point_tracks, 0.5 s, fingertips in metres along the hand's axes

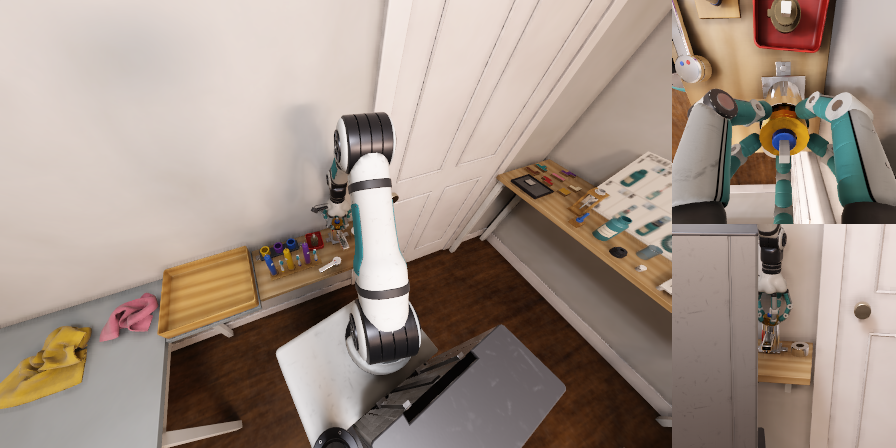R 4 -7 1013, -1 63 78, 56 -65 52, 50, tips 0 -33 145, 31 -11 146, 19 27 146, -20 26 146, -31 -10 145. Camera 900, 0 -63 -78
0: (336.3, 202.9, 0.919)
1: (331.6, 226.5, 0.995)
2: (340.2, 216.5, 1.031)
3 thumb: (0.000, -0.033, 0.145)
4 index: (0.031, -0.011, 0.146)
5 middle: (0.019, 0.027, 0.146)
6 ring: (-0.020, 0.026, 0.146)
7 little: (-0.031, -0.010, 0.145)

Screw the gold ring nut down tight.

0: (336.2, 202.8, 0.920)
1: (339.3, 226.6, 0.994)
2: (332.6, 216.1, 1.032)
3 thumb: (0.000, -0.032, 0.145)
5 middle: (0.019, 0.027, 0.145)
6 ring: (-0.019, 0.026, 0.145)
